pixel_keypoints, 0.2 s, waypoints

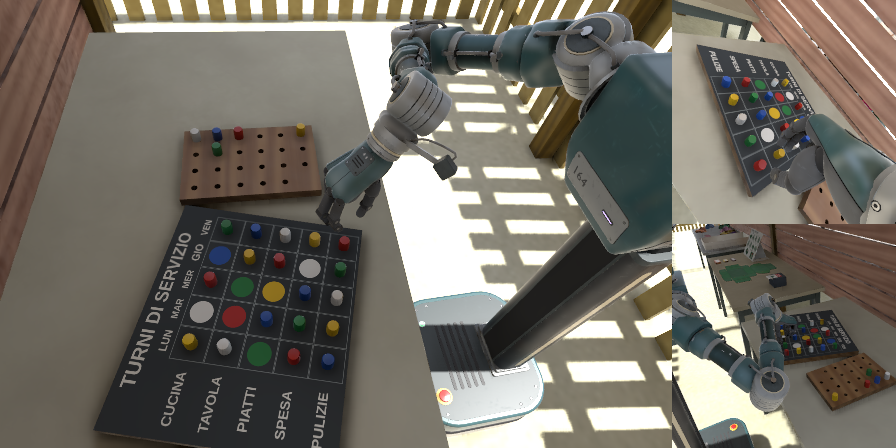R 22 -12 730, -7 57 82, -87 37 -33, 33, tips 14 23 124, 24 71 125, 6 71 125, -10 41 63, -22 40 56. Base. Camera 715, 7 -56 -82

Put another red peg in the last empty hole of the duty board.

R521399464528465470498483467t500500500i500500500m500500500r500500502l500500502 B500500500
